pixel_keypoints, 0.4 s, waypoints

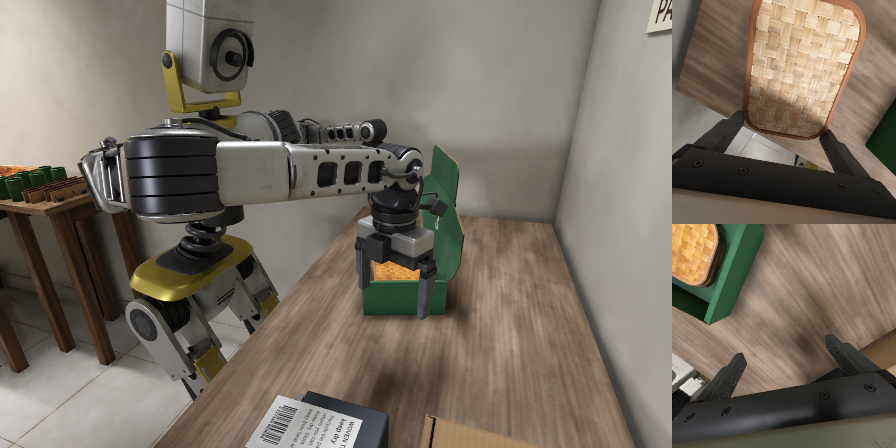R 90 113 607, 3 92 38, 68 26 -68, 110. L 109 -67 1135, 3 92 38, -1 38 -92, 105. Base. Camera 465, -3 -92 -38

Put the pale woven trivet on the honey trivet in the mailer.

R557501500 L534402486526471497542453478 B500500500
